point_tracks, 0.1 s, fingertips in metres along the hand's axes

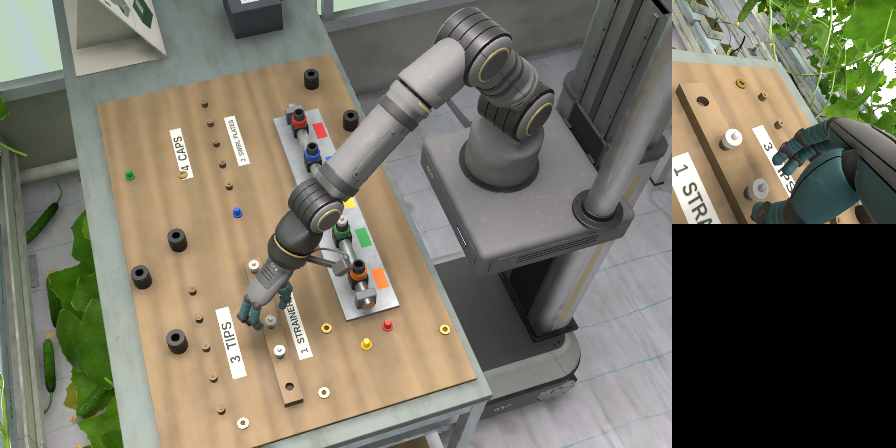R -105 141 1197, 0 56 83, -79 51 -35, 36, tips 13 15 104, 20 64 106, 6 63 105. Base. Camera 1135, 0 -57 -82
0: (262.9, 273.3, 1.098)
1: (283.0, 302.2, 1.207)
2: (254.0, 321.6, 1.187)
3 thumb: (0.013, 0.015, 0.104)
4 index: (0.020, 0.064, 0.106)
5 middle: (0.006, 0.063, 0.105)
base: (0.000, 0.000, 0.000)

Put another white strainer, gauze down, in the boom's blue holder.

0: (263.0, 273.3, 1.099)
1: (282.9, 302.3, 1.208)
2: (253.6, 321.7, 1.188)
3 thumb: (0.013, 0.014, 0.104)
4 index: (0.020, 0.063, 0.105)
5 middle: (0.006, 0.064, 0.105)
